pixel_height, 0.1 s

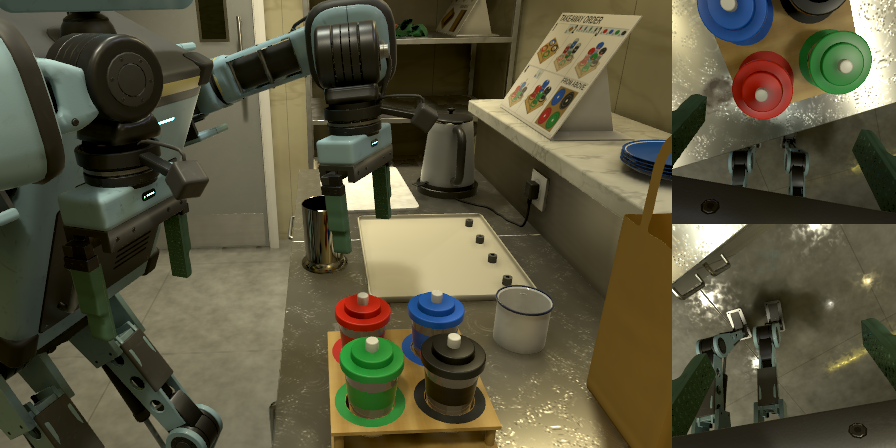R -193 261 440, 0 100 0, -32 0 -95, 110. L 32 260 600, 9 99 -6, -48 -1 -88, 110. Base. Camera 517, -1 40 92, 100 1 0

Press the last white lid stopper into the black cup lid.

R145293255500500500500 L341214262505500508500 B500500500
